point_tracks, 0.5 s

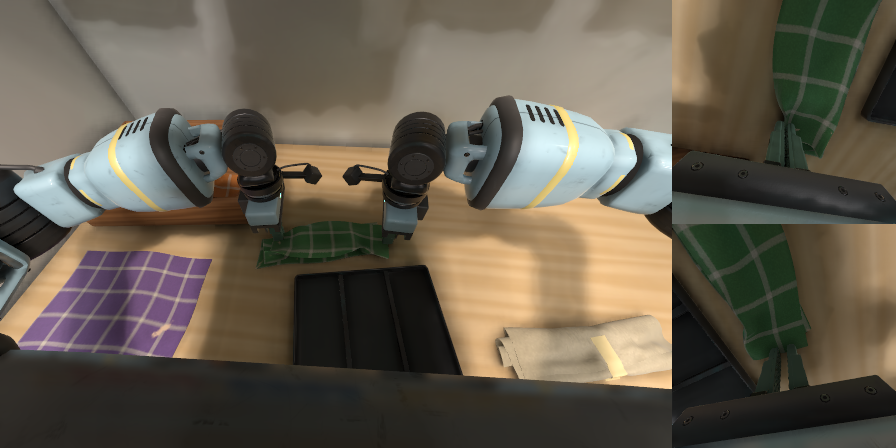R 106 21 482, 0 57 82, 14 -81 57, 11. L -120 18 494, 1 63 78, 6 78 -63, 2. Base. Head 3 55. Camera 429, 0 -57 -82
0: (400.6, 193.6, 0.384)
1: (387.0, 240.0, 0.474)
2: (387.3, 227.3, 0.491)
10: (263.3, 189.0, 0.401)
11: (276.8, 236.2, 0.487)
12: (277.8, 227.6, 0.501)
base: (0.000, 0.000, 0.000)
head: (0.053, 0.960)

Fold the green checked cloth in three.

0: (399.7, 181.3, 0.393)
1: (386.8, 237.5, 0.468)
2: (387.0, 215.8, 0.504)
10: (263.3, 190.4, 0.403)
11: (276.7, 236.8, 0.490)
12: (277.6, 228.9, 0.503)
head: (0.054, 0.959)
